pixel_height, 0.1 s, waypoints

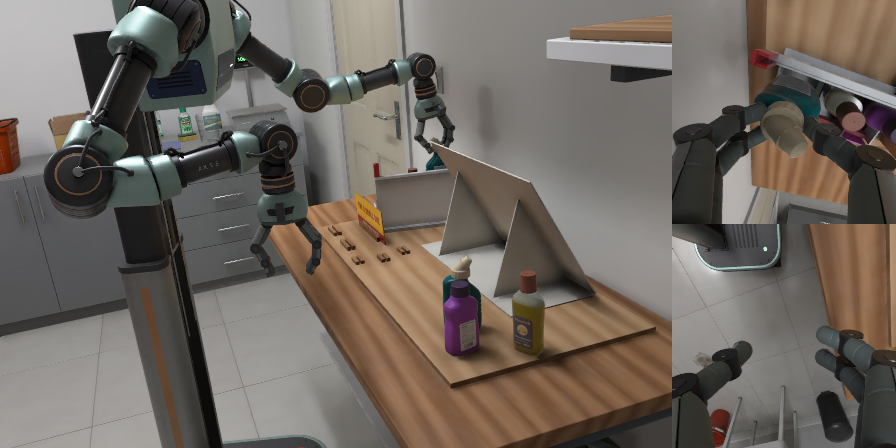R -132 452 1062, 0 100 0, 100 0 2, 57, tips 0 -37 145, 12 36 146, -12 36 146. L 250 425 1780, 16 99 5, -94 16 -31, 29, tips 0 24 145, 12 -23 147, -12 -21 146. Base. Camera 667, -3 34 94, 99 10 0

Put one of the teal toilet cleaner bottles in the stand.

R289265215500498500501t500500500i500501500m500501500 L436146237500500500485t500482493i500513496m500513496 B500500500
